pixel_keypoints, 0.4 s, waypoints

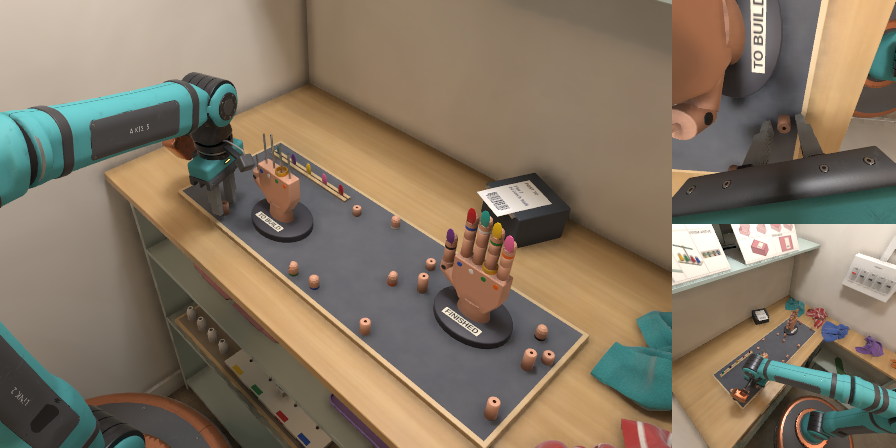R -220 -42 1137, 0 76 65, -47 58 -67, 32. Camera 1604, 0 -75 -66

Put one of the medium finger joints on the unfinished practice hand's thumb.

R379390500391463491385471510
